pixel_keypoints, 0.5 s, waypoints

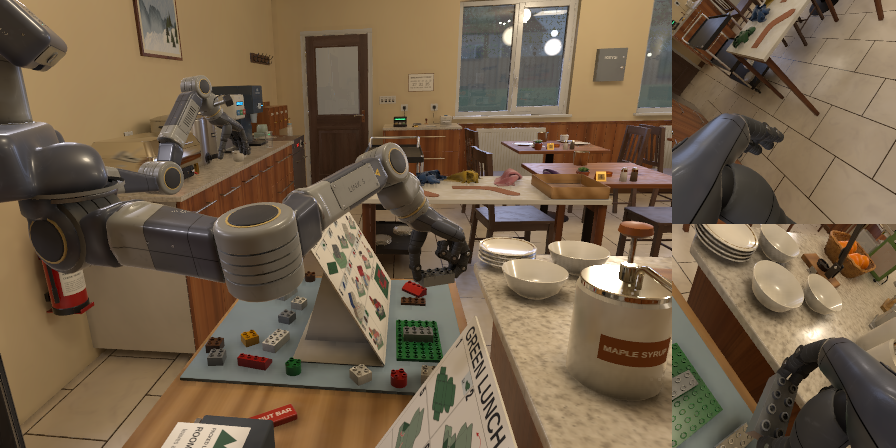R 186 89 837, 3 96 29, 96 -11 26, 57, tips 15 10 124, 24 83 125, 7 83 125, -10 43 56, -22 42 51. L -332 -230 1467, 3 96 28, -55 25 -79, 96, tips 15 12 123, 21 -106 124, 4 -106 125, -13 -107 122, -28 -104 102. Base. Camera 548, -3 -96 -29

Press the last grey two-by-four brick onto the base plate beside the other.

R585555613568635623599635595t503535493i498481497m499483496r500500500l501500500 L395337500 B500500500
